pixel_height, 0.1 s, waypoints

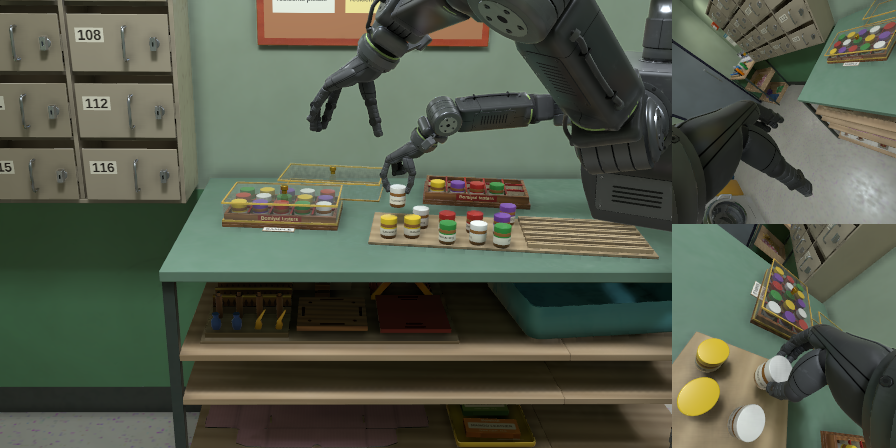R 148 481 1590, 0 100 0, -90 0 43, 31, tips 13 16 104, 20 60 105, 5 59 105, -8 33 51, -18 33 46. L 22 232 1090, 0 100 0, 87 0 -50, 81, tips 13 10 103, 18 -89 104, 3 -90 105, -11 -90 102, -24 -88 86. Base. Camera 581, 0 34 94, 100 -1 0

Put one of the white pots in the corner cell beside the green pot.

R432175116500518500485t501513497i499493498m500493498r500500498l500501498 L349126349500500500500 B500500500
